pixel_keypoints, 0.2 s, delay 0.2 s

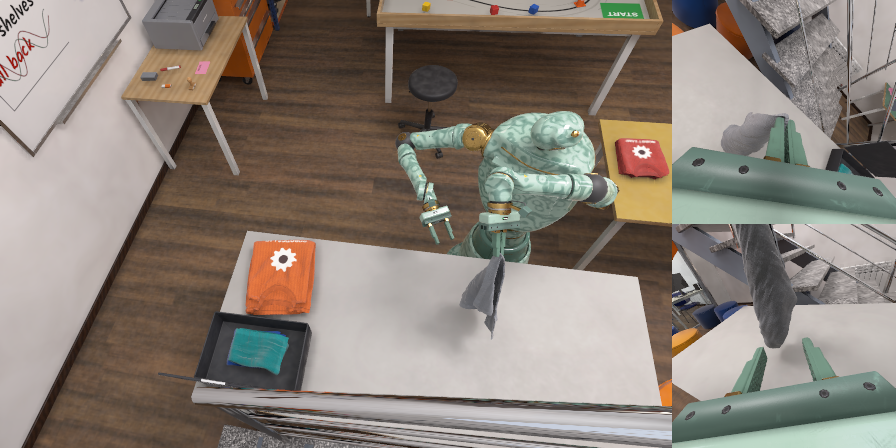R 424 58 1690, 30 91 -28, -95 29 -9, 50. L 486 85 1293, 3 98 18, -94 9 -32, 3. Base. Camera 1766, -9 -53 -85

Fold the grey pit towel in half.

R595480500615517500598525500 L661481500658540501661539499 B520413548
